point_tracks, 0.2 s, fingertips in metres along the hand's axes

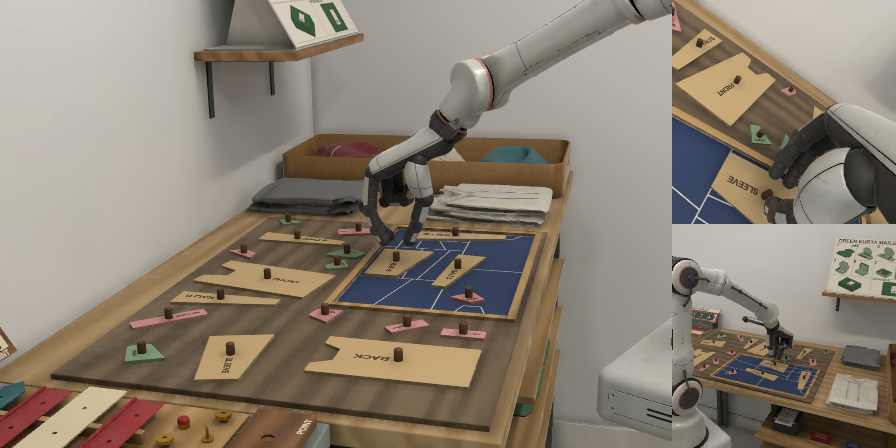R 106 17 1546, 2 96 28, -92 -9 39, 20, tips 22 46 176, 34 87 178, 9 87 178, -14 57 94, -30 56 84. Base. Camera 503, -3 -96 -27
0: (396.3, 164.8, 1.513)
1: (407.7, 234.1, 1.539)
2: (385.7, 231.9, 1.554)
3 thumb: (0.022, 0.046, 0.176)
4 index: (0.034, 0.087, 0.178)
5 middle: (0.009, 0.087, 0.178)
6 ring: (-0.014, 0.057, 0.094)
7 little: (-0.030, 0.056, 0.084)
base: (0.000, 0.000, 0.000)

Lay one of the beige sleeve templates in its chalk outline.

0: (396.0, 171.1, 1.516)
1: (407.6, 240.2, 1.541)
2: (385.5, 238.0, 1.557)
6 ring: (-0.014, 0.058, 0.093)
